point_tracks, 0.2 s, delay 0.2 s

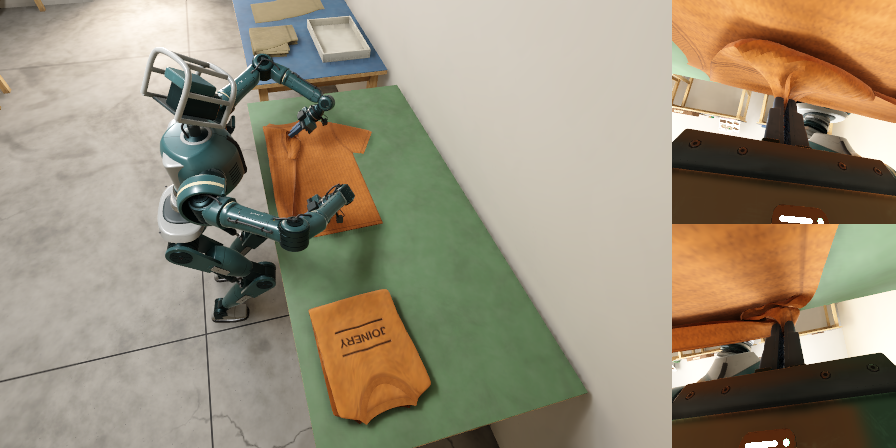R -141 1 1374, -82 50 30, 26 77 -58, 4. L -195 -396 1645, -75 52 40, 24 78 -58, 4. Base. Camera 1943, 3 -60 -80
0: (322.9, 206.5, 1.338)
1: (295.9, 220.7, 1.381)
2: (297.2, 225.7, 1.367)
10: (310.4, 115.5, 1.597)
11: (291.0, 134.6, 1.638)
12: (290.1, 131.2, 1.652)
base: (0.000, 0.000, 0.000)

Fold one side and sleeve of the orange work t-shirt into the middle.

0: (320.4, 204.3, 1.324)
1: (294.2, 219.3, 1.371)
2: (295.4, 224.0, 1.358)
10: (304.6, 108.7, 1.562)
11: (286.3, 129.2, 1.610)
12: (285.5, 126.0, 1.623)
